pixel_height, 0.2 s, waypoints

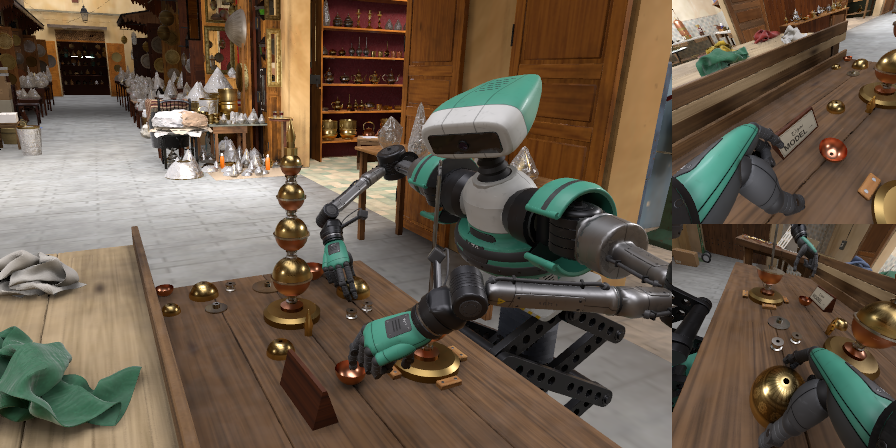R 57 562 1277, 37 93 -9, -10 -6 -99, 96, tips 15 -12 123, 24 106 124, 6 106 125, -10 41 66, -21 39 60. L 83 466 748, -3 91 41, 100 0 8, 50, tips 15 -2 125, 15 -91 126, 7 -44 74, -10 -40 66, -21 -39 59. Base. Camera 578, 1 29 96, 100 -2 0

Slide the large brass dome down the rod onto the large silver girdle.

R352286017501501500472t500517502i500484502m500487500r500500500l500500500 L379362112500501500499t500500500i499499500m500500500r500500500l500500500 B500500500
